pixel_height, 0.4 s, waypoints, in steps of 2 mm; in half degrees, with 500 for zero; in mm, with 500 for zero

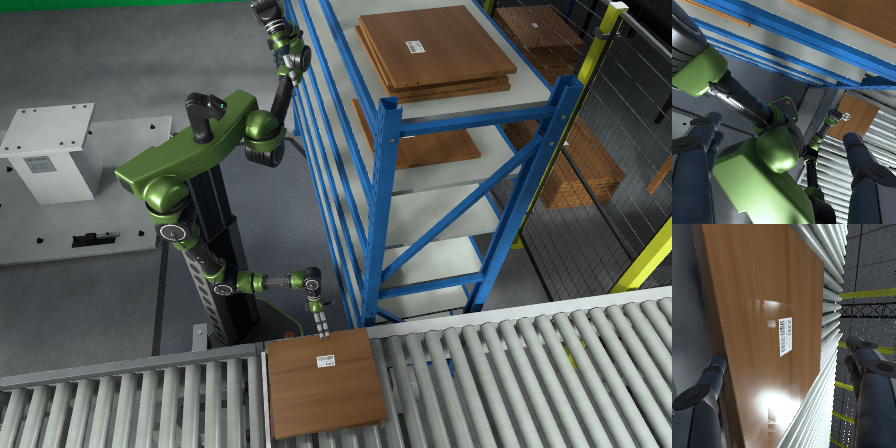R -53 1748 908, 22 55 -81, 14 -84 -53, 126, tips 0 -74 146, 12 74 147, -12 74 147. L -167 899 1453, 11 99 4, 44 -1 -90, 126, tips 0 75 145, 12 -74 147, -12 -74 147. Camera 1864, 0 76 65, 100 0 0

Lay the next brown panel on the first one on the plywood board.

R321329060499500500499t500506502i500499501m500500500 L286071482
